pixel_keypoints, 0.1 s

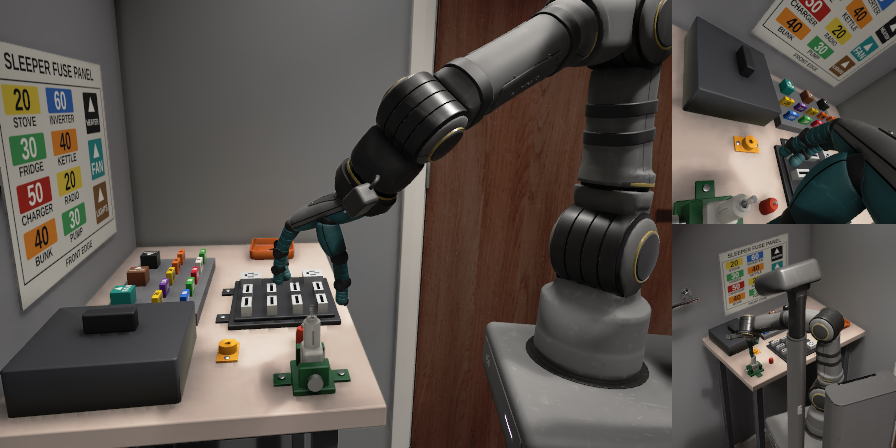R -27 66 522, -6 96 28, -80 -21 55, 72, tips 13 -2 105, 20 82 106, 6 83 105. Base. Camera 1188, 2 -97 -24

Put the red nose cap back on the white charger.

R476425545498589558448567523t500512500i500489500m500488500 B500500500
